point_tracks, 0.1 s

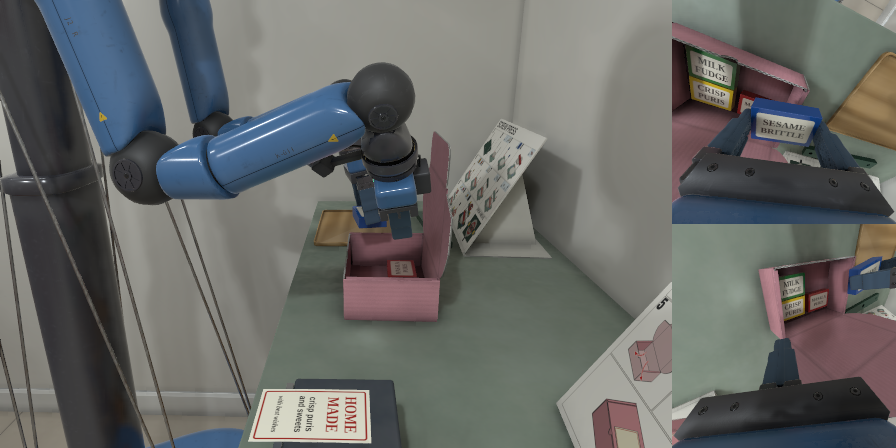R 95 7 690, 20 66 72, -2 -74 68, 0. L 64 -27 962, 22 92 32, -11 -30 95, 84. Base. Camera 401, -1 -95 -31
0: (390.7, 166.3, 0.603)
1: (401.2, 233.1, 0.683)
2: (399.6, 222.8, 0.697)
10: (354.5, 152.4, 0.924)
11: (362.3, 202.9, 1.011)
12: (371.4, 217.2, 0.913)
base: (0.000, 0.000, 0.000)

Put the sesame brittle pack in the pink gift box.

0: (390.8, 166.4, 0.603)
1: (401.2, 233.4, 0.683)
2: (399.5, 222.5, 0.697)
10: (356.1, 162.1, 0.902)
11: (367.5, 213.7, 0.985)
12: (369.7, 229.1, 0.889)
